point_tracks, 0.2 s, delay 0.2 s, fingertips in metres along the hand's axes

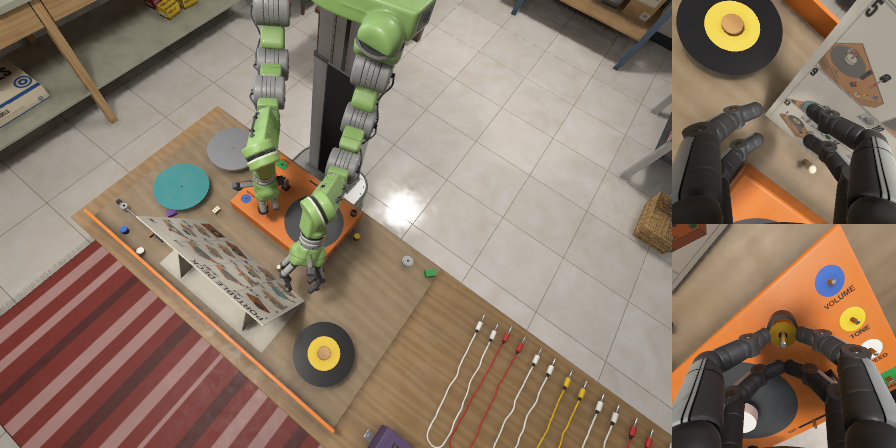R -212 -66 1127, -10 42 90, -25 -89 39, 21, tips 18 -19 146, 18 18 146, -18 6 142, -18 -6 142. L -100 166 1001, -23 79 56, -97 -12 -23, 42, tips 18 29 146, 18 -29 146, -18 -30 147, -18 30 147. Base. Camera 1114, 10 -43 -90
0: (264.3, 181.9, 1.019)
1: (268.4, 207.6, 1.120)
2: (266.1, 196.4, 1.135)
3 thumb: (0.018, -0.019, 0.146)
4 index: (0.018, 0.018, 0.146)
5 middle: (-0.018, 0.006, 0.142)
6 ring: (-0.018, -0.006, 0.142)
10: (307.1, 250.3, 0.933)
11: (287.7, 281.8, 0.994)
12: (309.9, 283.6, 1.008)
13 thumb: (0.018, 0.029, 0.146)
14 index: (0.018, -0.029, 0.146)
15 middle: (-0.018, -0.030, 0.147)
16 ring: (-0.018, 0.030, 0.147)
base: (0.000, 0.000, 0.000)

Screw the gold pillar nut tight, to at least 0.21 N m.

0: (262.4, 186.7, 1.012)
1: (262.8, 209.1, 1.115)
2: (268.6, 203.8, 1.125)
3 thumb: (0.019, -0.004, 0.141)
4 index: (0.018, -0.002, 0.139)
5 middle: (-0.018, -0.001, 0.139)
6 ring: (-0.018, 0.001, 0.139)
10: (306.9, 250.2, 0.933)
11: (287.6, 281.7, 0.993)
12: (309.8, 283.5, 1.008)
16 ring: (-0.018, 0.030, 0.146)
